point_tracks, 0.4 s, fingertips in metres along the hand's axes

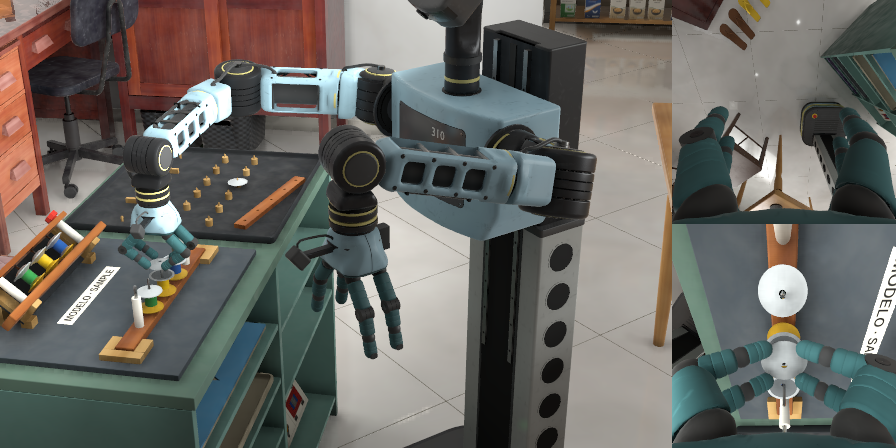R -319 81 1861, 2 90 43, -98 -7 20, 19, tips 19 -18 109, 19 18 109, -19 19 109, -19 -18 109. L 25 122 1299, 3 90 43, -51 -36 78, 112, tips 19 66 131, 19 -66 131, -19 -66 131, -19 66 131. Base. Camera 947, -2 -90 -43
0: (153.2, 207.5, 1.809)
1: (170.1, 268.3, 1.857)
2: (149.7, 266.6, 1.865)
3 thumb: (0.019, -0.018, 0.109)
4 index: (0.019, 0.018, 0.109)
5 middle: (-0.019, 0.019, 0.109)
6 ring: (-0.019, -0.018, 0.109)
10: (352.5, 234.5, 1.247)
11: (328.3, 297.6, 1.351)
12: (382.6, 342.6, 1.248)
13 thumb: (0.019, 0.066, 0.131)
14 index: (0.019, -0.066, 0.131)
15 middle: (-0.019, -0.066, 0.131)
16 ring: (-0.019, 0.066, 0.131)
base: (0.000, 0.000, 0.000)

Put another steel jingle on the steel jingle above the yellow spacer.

0: (154.0, 215.3, 1.816)
1: (167.0, 275.3, 1.865)
2: (154.3, 274.2, 1.870)
3 thumb: (0.019, -0.016, 0.108)
4 index: (0.019, 0.016, 0.108)
5 middle: (-0.019, 0.016, 0.108)
6 ring: (-0.019, -0.016, 0.108)
10: (352.5, 234.7, 1.247)
11: (328.3, 297.7, 1.350)
12: (382.6, 342.8, 1.247)
